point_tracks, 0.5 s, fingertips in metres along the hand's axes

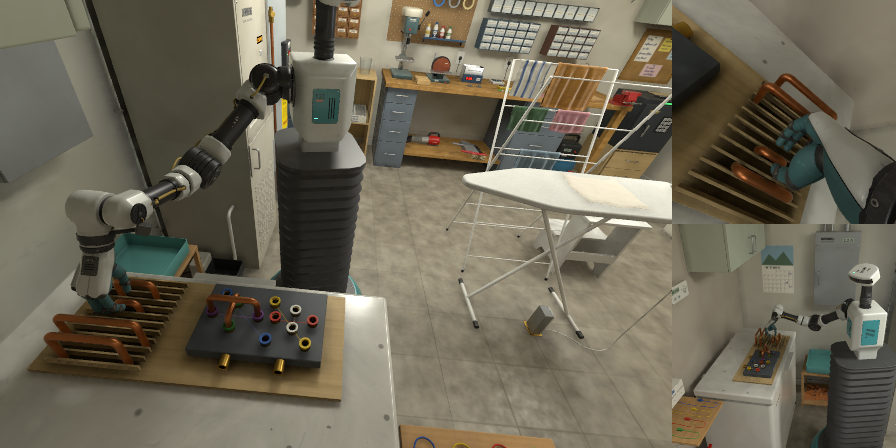R -501 171 723, -6 61 79, -8 79 -61, 27, tips 15 26 124, 24 68 125, 6 68 125, -10 41 66, -21 39 59. Base. Camera 695, 8 -79 -61
0: (91.7, 271.2, 0.628)
1: (125.4, 286.8, 0.738)
2: (115.2, 305.6, 0.709)
3 thumb: (0.015, 0.026, 0.124)
4 index: (0.024, 0.068, 0.125)
5 middle: (0.006, 0.068, 0.125)
6 ring: (-0.010, 0.041, 0.066)
7 little: (-0.021, 0.039, 0.059)
base: (0.000, 0.000, 0.000)

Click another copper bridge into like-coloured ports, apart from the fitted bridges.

0: (96.5, 276.0, 0.643)
1: (128.9, 290.7, 0.752)
2: (119.0, 309.3, 0.723)
4 index: (0.023, 0.068, 0.125)
6 ring: (-0.010, 0.041, 0.065)
7 little: (-0.022, 0.039, 0.059)
